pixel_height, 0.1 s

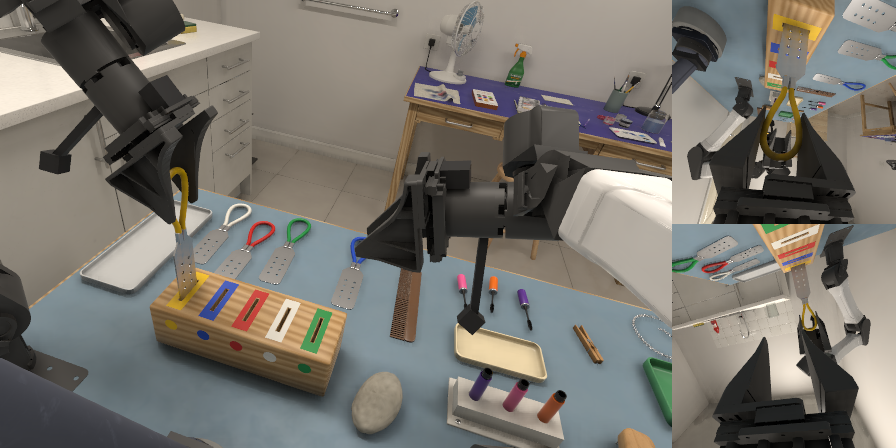R 77 280 370, -90 31 32, -36 -6 -93, 45. L -154 272 394, 64 76 -15, 24 -1 97, 45. Camera 489, 7 57 82, 99 -13 0

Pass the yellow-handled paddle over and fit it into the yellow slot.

R370241209500500500500 L178211207500500500490
